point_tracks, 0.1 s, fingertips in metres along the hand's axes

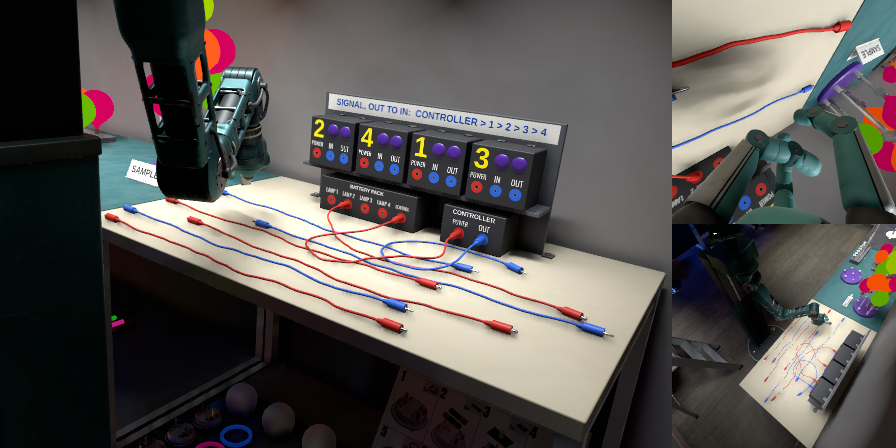R -201 -98 1231, -22 38 90, -26 -91 32, 33, tips 0 30 107, 19 11 152, -19 11 152. Base. Camera 367, 8 -95 -29
0: (244.7, 149.3, 1.123)
1: (242.9, 188.1, 1.223)
2: (237.8, 166.0, 1.240)
3 thumb: (0.000, 0.030, 0.107)
4 index: (0.019, 0.011, 0.152)
5 middle: (-0.019, 0.011, 0.152)
base: (0.000, 0.000, 0.000)

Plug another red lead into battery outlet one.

0: (236.0, 144.6, 1.137)
1: (230.2, 185.4, 1.231)
2: (222.6, 164.3, 1.247)
